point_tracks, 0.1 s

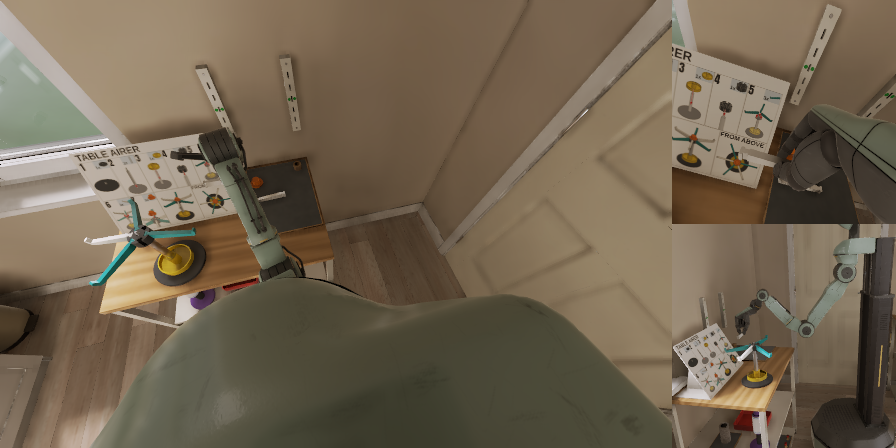R -354 -151 758, -30 54 79, -9 -84 54, 0, tips 19 43 148, 22 67 150, 8 54 76, -14 51 68. Base. Camera 772, 0 -52 -86
0: (222.5, 146.9, 0.664)
1: (224.9, 178.6, 0.753)
2: (225.8, 174.1, 0.764)
3: (0.019, 0.043, 0.148)
4: (0.022, 0.067, 0.150)
5: (0.008, 0.054, 0.076)
6: (-0.014, 0.051, 0.068)
base: (0.000, 0.000, 0.000)

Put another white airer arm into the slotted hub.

0: (200.8, 148.0, 0.636)
1: (207.0, 183.5, 0.719)
2: (206.4, 179.1, 0.729)
3: (0.024, 0.080, 0.129)
4: (0.030, 0.029, 0.129)
